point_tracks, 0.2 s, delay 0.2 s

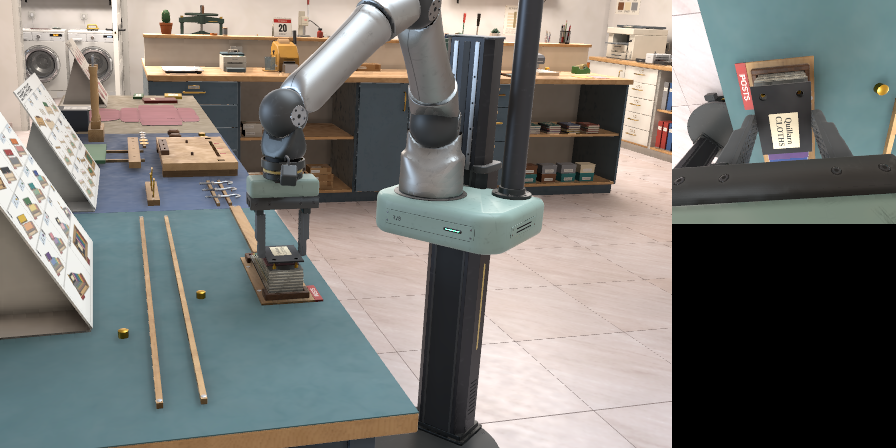R -89 40 1269, -3 96 28, -97 4 -25, 57. Camera 471, 4 -96 -28
0: (281.8, 176.5, 1.235)
1: (303.7, 246.4, 1.279)
2: (257.6, 248.7, 1.259)

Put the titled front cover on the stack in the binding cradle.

0: (281.7, 182.8, 1.238)
1: (306.6, 252.1, 1.283)
2: (254.7, 254.9, 1.261)
